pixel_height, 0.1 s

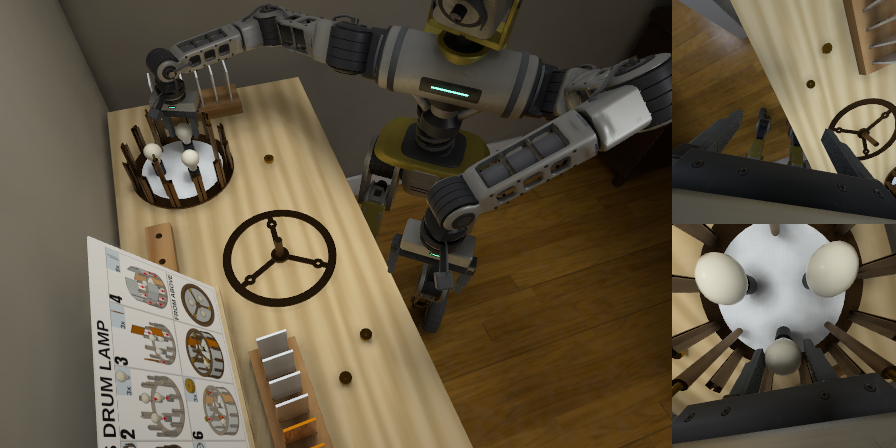R -374 883 920, 0 100 0, -100 0 3, 53. L 185 723 408, 0 100 0, -95 0 31, 110. Base. Camera 969, 3 81 58, 100 -4 0

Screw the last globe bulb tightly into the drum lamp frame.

R183131086500446500500 L424274246 B500500500
